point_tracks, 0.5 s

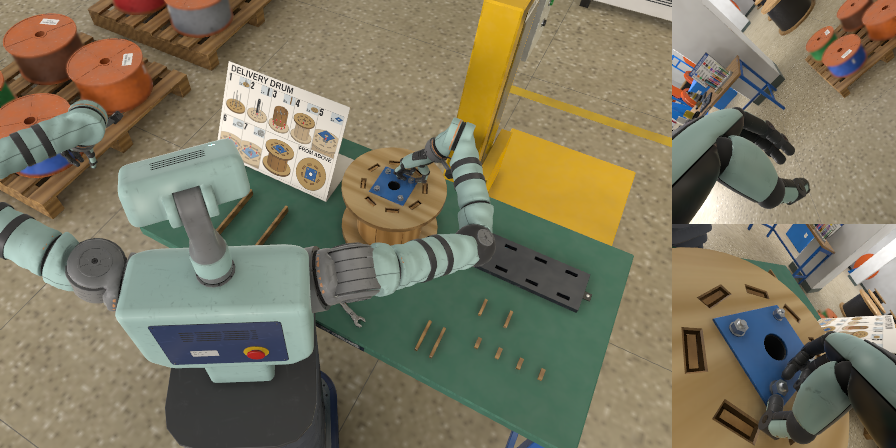R 199 -115 1417, 2 58 82, -97 -18 15, 11, tips 14 22 90, 15 56 92, 6 37 62. L -597 -147 1262, 1 57 82, 93 30 -23, 27, tips 13 -20 104, 18 -59 105, 3 -59 105. Base. Camera 1289, -1 -57 -82
0: (414.1, 148.9, 1.319)
1: (415.2, 180.9, 1.415)
2: (403.7, 178.9, 1.419)
3: (0.014, 0.022, 0.090)
4: (0.015, 0.056, 0.092)
5: (0.006, 0.037, 0.062)
10: (62.9, 125.1, 1.164)
11: (92.8, 164.2, 1.257)
12: (76.9, 158.8, 1.268)
13: (0.013, -0.020, 0.104)
14: (0.018, -0.059, 0.105)
15: (0.003, -0.059, 0.105)
base: (0.000, 0.000, 0.000)

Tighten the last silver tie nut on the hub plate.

0: (413.6, 149.1, 1.318)
1: (412.2, 176.2, 1.423)
2: (405.7, 183.4, 1.409)
5: (0.006, 0.037, 0.061)
10: (62.5, 125.1, 1.164)
11: (92.5, 164.2, 1.257)
12: (76.6, 158.8, 1.268)
